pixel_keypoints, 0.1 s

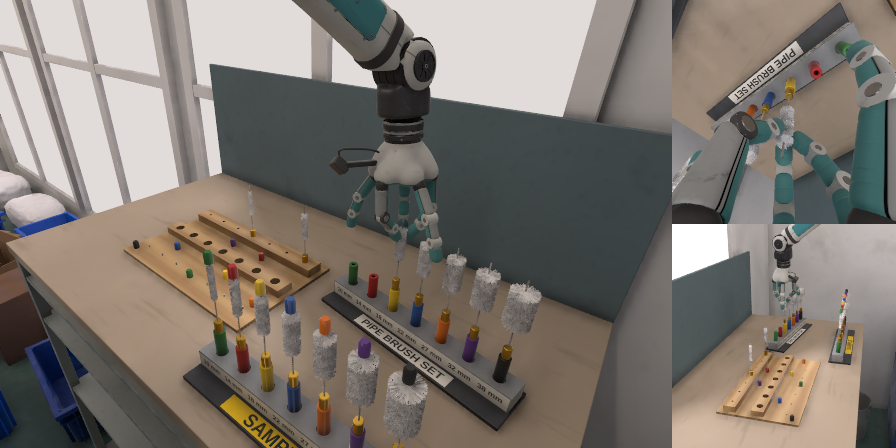R 108 11 654, 5 91 40, 75 -30 58, 11, tips 0 -13 146, 89 -29 145, 8 11 147, -8 11 146, -89 -29 146. Base. Camera 517, 2 -88 -47

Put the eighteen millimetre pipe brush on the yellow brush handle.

R564412509559521514567515504t500524483i500500500m487481485r511481486l500500500 B500500500
